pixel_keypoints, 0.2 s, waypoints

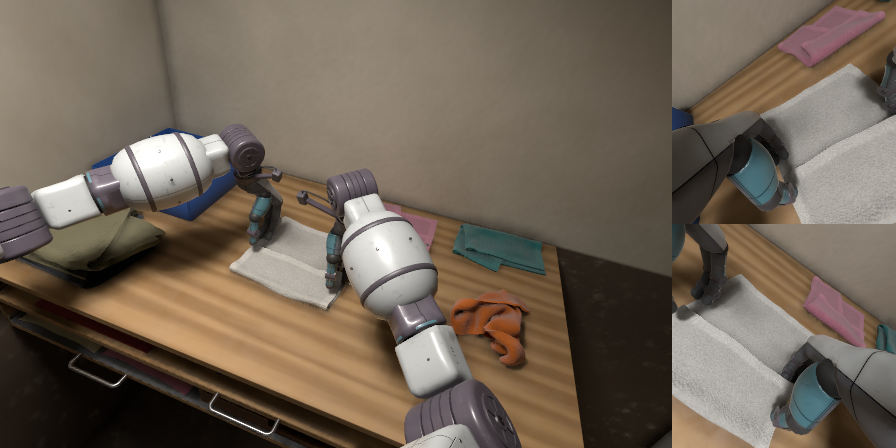R -2 123 935, -22 95 24, 30 -17 94, 40, tips 21 28 153, 30 88 154, 6 88 154. L -195 29 1026, -21 95 25, -35 16 -92, 40, tips 22 -28 153, 30 -88 154, 6 -88 154. Base. Camera 683, 9 -81 -58

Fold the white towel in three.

R512498511497574514506561519t500499500i500501500m500500500 L435442506421512508435503514t500501500i500499501m500500500 B500500500
